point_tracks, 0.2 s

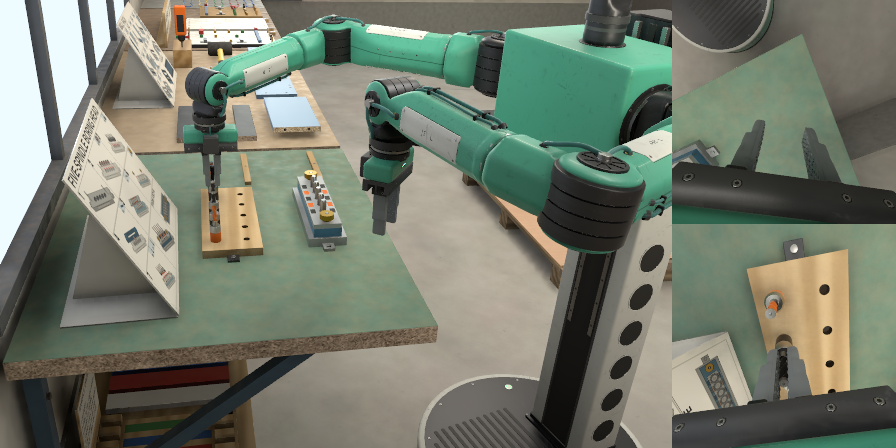R -271 -97 1474, -3 89 45, 98 -6 18, 9. L 82 -5 1131, -4 89 45, -42 40 -82, 42. Base. Camera 675, 4 -89 -46
0: (208.9, 126.6, 1.420)
1: (205.0, 179.1, 1.471)
2: (218.3, 178.5, 1.477)
10: (389.1, 153.3, 1.077)
11: (377.1, 227.5, 1.106)
12: (390.4, 213.1, 1.157)
base: (0.000, 0.000, 0.000)

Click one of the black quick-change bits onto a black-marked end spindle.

0: (219.9, 114.9, 1.414)
1: (217.8, 168.0, 1.466)
2: (227.1, 167.6, 1.470)
10: (389.4, 153.2, 1.077)
11: (377.4, 227.4, 1.106)
12: (390.6, 213.0, 1.157)
